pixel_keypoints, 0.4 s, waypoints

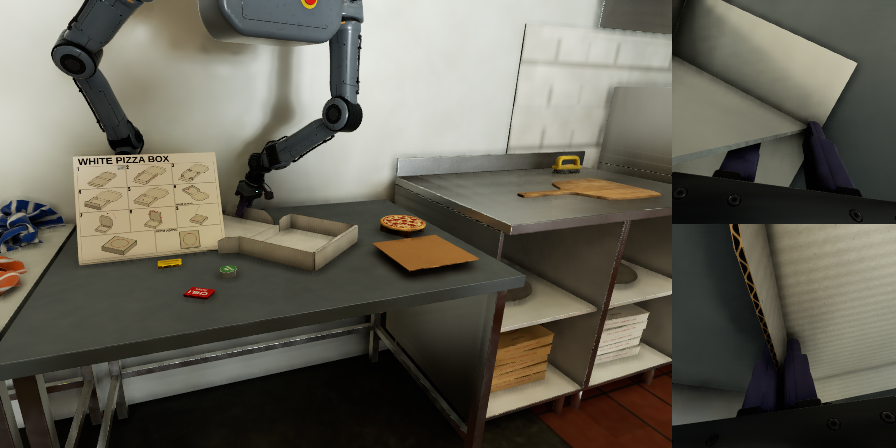R -345 -40 1499, -42 82 40, -43 20 -88, 9. L -657 23 1254, -10 99 -3, -60 -3 80, 40. Base. Camera 461, 2 -95 -31

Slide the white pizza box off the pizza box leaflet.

R421440510413481510410483517 L283456487272513486276514479 B500500500
